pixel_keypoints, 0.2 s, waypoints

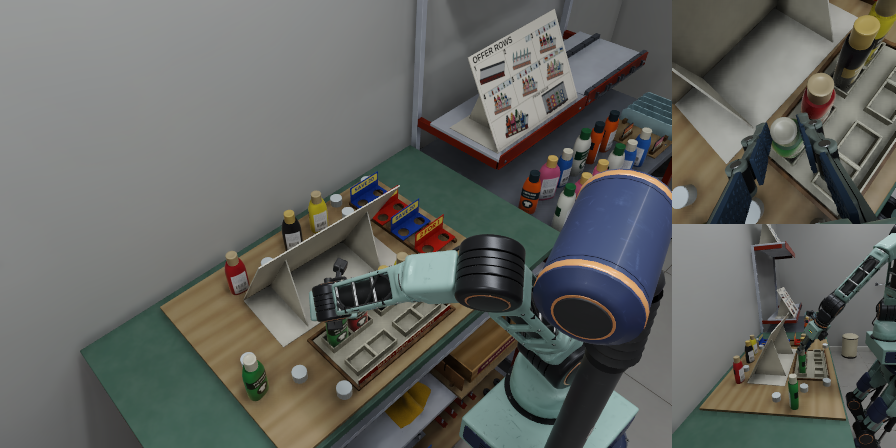R -3 194 1352, 2 18 98, 100 -8 0, 34. Base. Camera 1239, -6 -71 -70

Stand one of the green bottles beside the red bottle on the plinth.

R497620500484625500511622500 B500500500
